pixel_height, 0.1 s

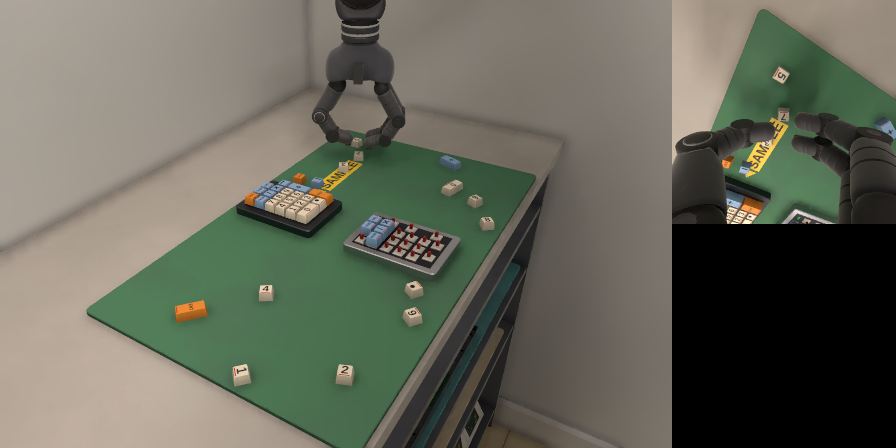R 37 418 889, 0 100 -1, 100 0 -9, 20, tips 0 -22 159, 15 21 160, -15 20 160. Base. Camera 458, -1 55 83, 100 1 0

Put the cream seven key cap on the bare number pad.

R358146033500500500498t500502500i500498500m500498500
